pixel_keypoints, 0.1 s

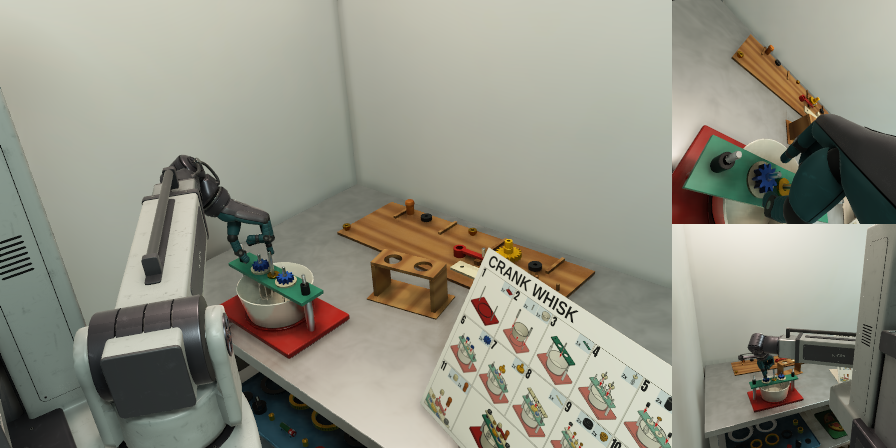R -165 61 1414, 20 93 30, 90 -29 32, 21, tips 15 20 122, 15 75 123, 6 36 86, -8 32 78, -18 32 70. Base. Camera 1701, -11 -88 -47

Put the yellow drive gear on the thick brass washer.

R407455497414539498429532496t500500500i500494500m500500500r500500500l500500500 B500500500
